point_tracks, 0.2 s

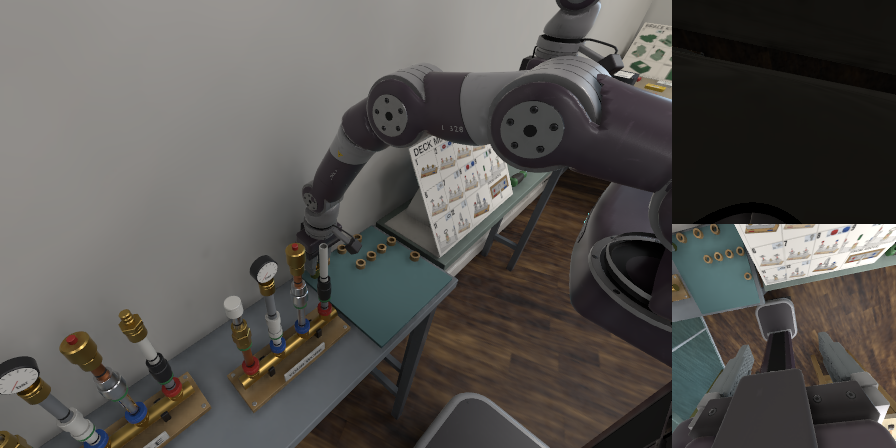R 370 -191 677, -1 76 65, 72 -45 53, 94. L -46 96 840, -9 69 72, 72 -45 53, 29. Base. Camera 677, 1 -76 -65
0: (553.2, 57.5, 0.599)
1: (514.0, 133.2, 0.647)
2: (539.8, 115.5, 0.707)
10: (318.7, 228.8, 0.754)
11: (323.3, 257.9, 0.853)
12: (307.8, 268.4, 0.827)
base: (0.000, 0.000, 0.000)

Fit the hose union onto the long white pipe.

0: (553.1, 57.6, 0.599)
1: (513.9, 133.2, 0.647)
2: (539.7, 115.5, 0.707)
10: (318.5, 228.7, 0.754)
11: (318.8, 260.9, 0.845)
12: (312.5, 265.2, 0.835)
